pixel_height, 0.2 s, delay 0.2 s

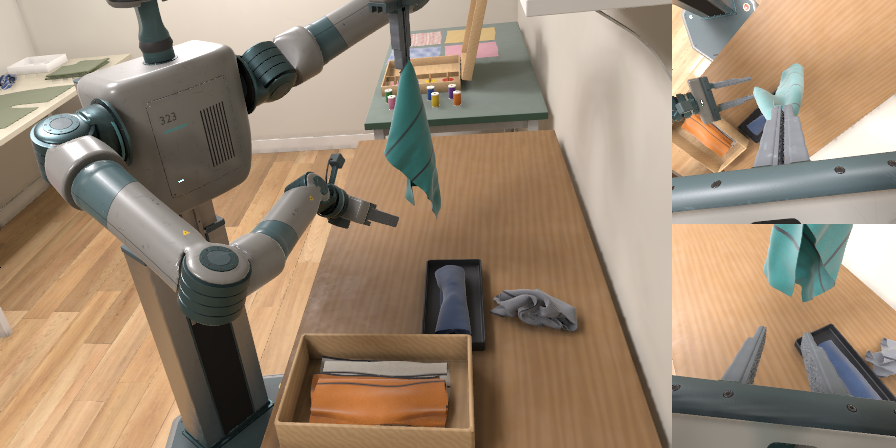R 14 712 1239, 56 60 57, 71 0 -70, 50. L 92 394 1334, 0 100 0, 70 0 71, 3. Base. Camera 895, -7 50 86, 99 13 0

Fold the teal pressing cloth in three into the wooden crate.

R398205189503484497500 L402061502500500500502 B500500500
